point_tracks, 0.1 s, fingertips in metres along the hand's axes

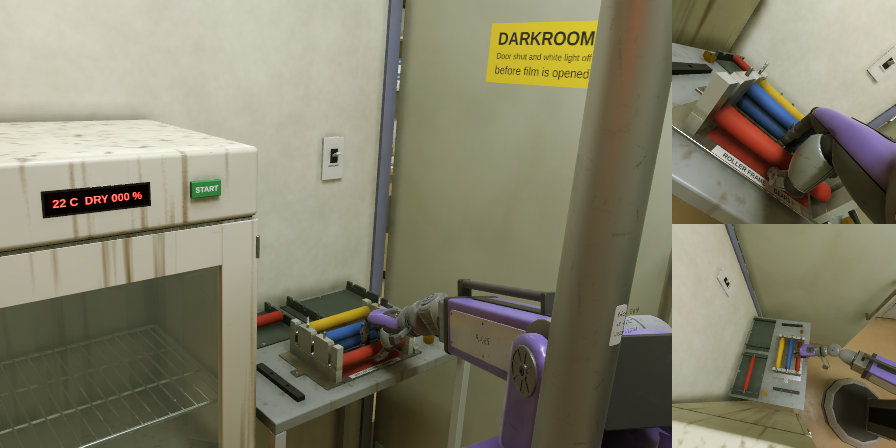R 78 281 1314, -24 81 53, -59 -56 59, 27, tips 15 24 122, 23 66 123, 6 66 124, -7 29 65, -16 31 57. Base. Camera 652, 5 -96 -26
0: (385.1, 308.5, 1.250)
1: (376.4, 354.9, 1.300)
2: (363.4, 340.6, 1.328)
3 thumb: (0.015, 0.024, 0.122)
4 index: (0.023, 0.066, 0.123)
5 middle: (0.006, 0.066, 0.124)
6 ring: (-0.007, 0.029, 0.065)
7 little: (-0.016, 0.031, 0.057)
base: (0.000, 0.000, 0.000)

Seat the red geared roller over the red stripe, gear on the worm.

0: (384.9, 307.5, 1.250)
1: (378.4, 356.1, 1.295)
2: (362.2, 338.6, 1.330)
3 thumb: (0.015, 0.020, 0.122)
4 index: (0.023, 0.073, 0.122)
5 middle: (0.006, 0.074, 0.123)
6 ring: (-0.008, 0.029, 0.070)
7 little: (-0.017, 0.030, 0.062)
